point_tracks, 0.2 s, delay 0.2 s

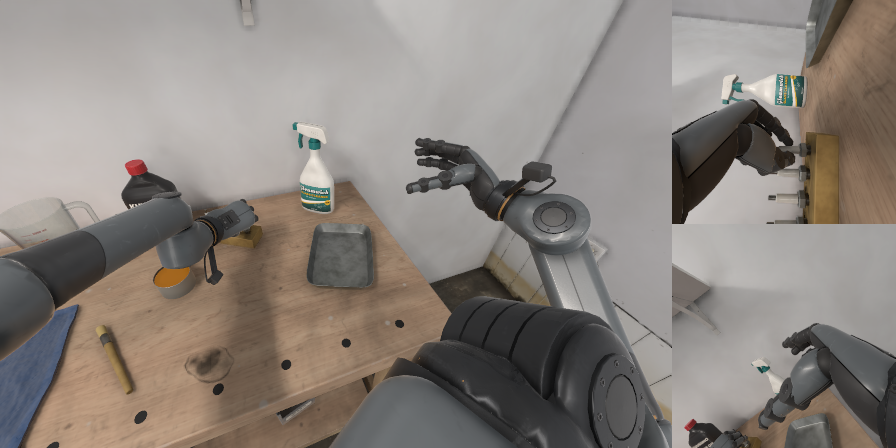R 151 -105 495, -92 -9 37, 31 -74 59, 96, tips 17 -13 122, 29 106 124, 6 107 125, -18 107 121. L -242 -7 709, -25 -1 97, -80 57 -20, 1, tips 17 -34 124, 24 -58 126, 6 -45 63, -14 -42 56. Camera 526, 0 -76 -65
0: (492.4, 166.3, 0.450)
1: (412.9, 186.5, 0.461)
2: (421.5, 147.0, 0.529)
3: (0.017, -0.013, 0.122)
4: (0.029, 0.106, 0.124)
5: (0.006, 0.107, 0.125)
6: (-0.018, 0.107, 0.121)
10: (238.1, 220.3, 0.592)
11: (239.3, 222.6, 0.707)
12: (246.1, 218.1, 0.711)
13: (0.017, -0.034, 0.124)
14: (0.024, -0.058, 0.126)
15: (0.006, -0.045, 0.063)
16: (-0.014, -0.042, 0.056)

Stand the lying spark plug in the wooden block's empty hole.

0: (492.5, 166.4, 0.450)
1: (413.0, 186.5, 0.460)
2: (421.6, 147.0, 0.529)
10: (238.2, 220.4, 0.592)
11: (237.7, 223.7, 0.706)
12: (247.9, 217.0, 0.712)
13: (0.017, -0.027, 0.124)
14: (0.025, -0.066, 0.126)
15: (0.006, -0.044, 0.068)
16: (-0.014, -0.041, 0.061)
